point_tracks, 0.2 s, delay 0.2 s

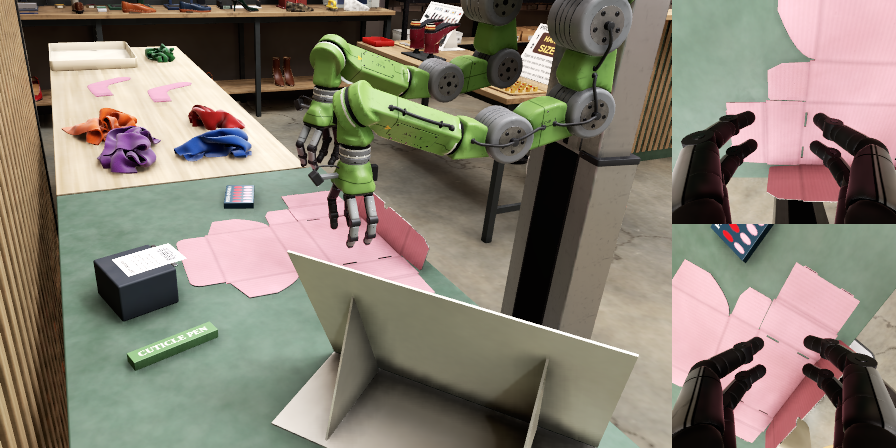R -45 -153 1462, -13 92 38, 60 -23 77, 43, tips 18 -30 146, 18 30 146, -18 30 146, -18 -30 146. L 29 13 1195, -4 90 44, -38 -42 82, 64, tips 18 40 147, 18 -40 147, -18 -40 147, -18 40 147. Base. Camera 637, 4 -90 -43
0: (322.5, 111.6, 1.416)
1: (308.5, 162.2, 1.437)
2: (324.7, 158.3, 1.486)
3: (0.018, -0.030, 0.146)
4: (0.018, 0.030, 0.146)
5: (-0.018, 0.030, 0.146)
6: (-0.018, -0.030, 0.146)
10: (352.6, 173.2, 1.142)
11: (341.1, 220.6, 1.230)
12: (358.2, 238.7, 1.160)
13: (0.018, 0.040, 0.147)
14: (0.018, -0.040, 0.147)
15: (-0.018, -0.040, 0.147)
16: (-0.018, 0.040, 0.147)
base: (0.000, 0.000, 0.000)

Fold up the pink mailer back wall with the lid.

0: (323.5, 111.2, 1.416)
1: (309.3, 161.8, 1.437)
2: (325.6, 157.9, 1.485)
10: (353.8, 172.8, 1.142)
11: (342.1, 220.2, 1.229)
12: (359.4, 238.4, 1.159)
14: (0.018, -0.041, 0.147)
base: (0.042, -0.018, 0.102)
